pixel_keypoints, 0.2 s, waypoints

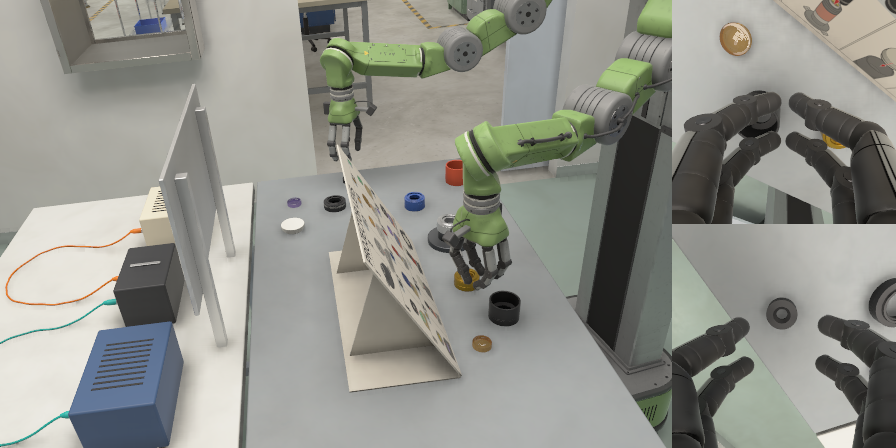R 29 -195 1607, 9 85 52, -37 52 -78, 53, tips 18 -34 147, 18 35 147, -18 35 147, -18 -35 146. L 261 94 1093, 11 84 54, -63 -36 69, 5, tips 18 11 146, 18 -10 146, -18 -10 147, -18 10 147. Base. Camera 1625, -8 -85 -53

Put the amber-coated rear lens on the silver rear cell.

R506327500514383498506398502t500500500i500500500m500500500r500500500 L643493499637572498646579501t500496500i500505500m500505500r500495500 B500500500
